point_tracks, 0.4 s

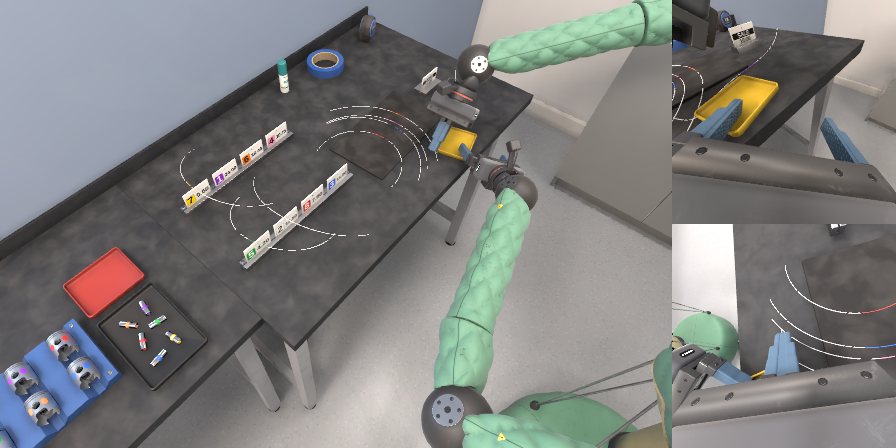R 247 -196 1091, -39 85 36, -78 -51 37, 0. L 383 -181 1131, -7 -56 82, 95 22 23, 110. Camera 826, -1 -57 -82
0: (456.8, 99.4, 1.048)
1: (436.9, 146.7, 1.088)
2: (430.0, 143.2, 1.095)
10: (499.9, 175.2, 1.032)
11: (503.8, 159.7, 1.146)
12: (460.1, 147.1, 1.116)

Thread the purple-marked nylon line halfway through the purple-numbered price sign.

0: (457.2, 97.0, 1.074)
1: (440.3, 143.9, 1.088)
2: (432.7, 140.9, 1.094)
10: (497.0, 177.3, 1.044)
11: (504.0, 163.1, 1.156)
12: (458.6, 152.3, 1.137)
